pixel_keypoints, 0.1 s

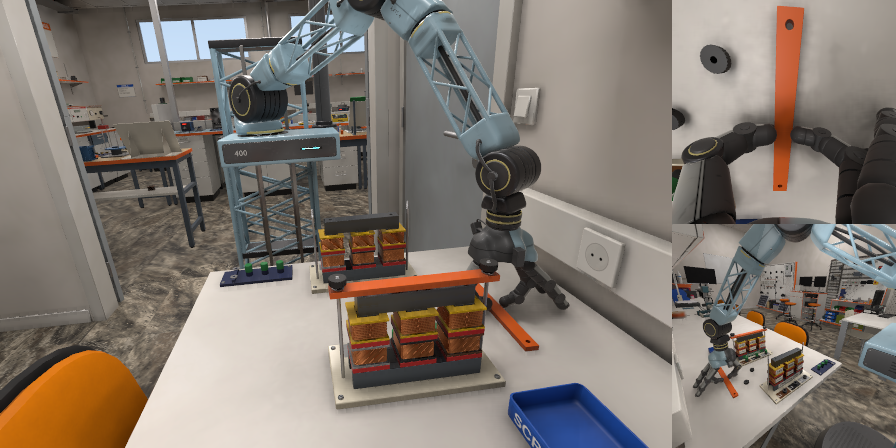R 325 166 719, 8 94 34, 99 -11 6, 16, tips 0 -21 158, 30 120 161, 0 18 160, -30 119 161. Camera 430, -6 -94 -34

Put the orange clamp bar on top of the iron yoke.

R662532495652614496662611494t500513494i500492506m500481490r500492506
